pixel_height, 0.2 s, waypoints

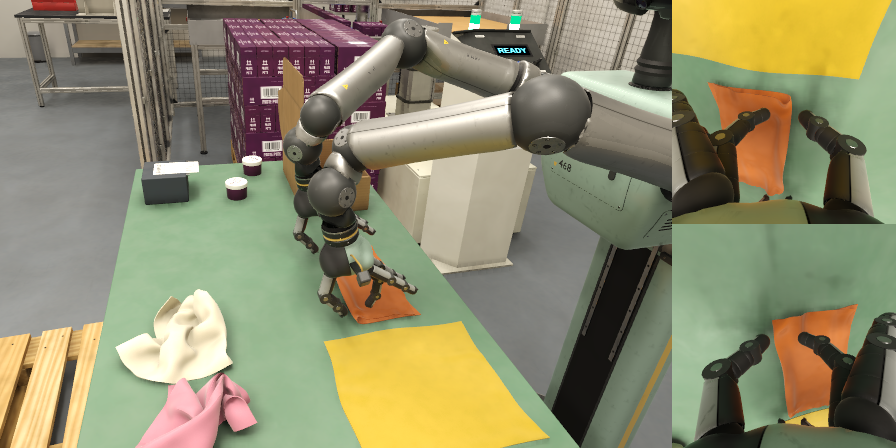R -1 554 923, 22 97 6, 94 -22 25, 32, tips 0 -26 145, 23 99 132, 0 24 146, -23 102 130. L 59 552 709, 22 97 5, -94 23 -26, 32, tips 0 26 145, 23 -102 129, 0 -24 146, -23 -97 134. Base. Camera 587, 2 48 88, 100 -4 0

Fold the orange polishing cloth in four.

R324237048499498505501t500499500i500503497m500500500r500500500 L358297049499497505499t500500500i500500500m500499500r500497498 B500500500
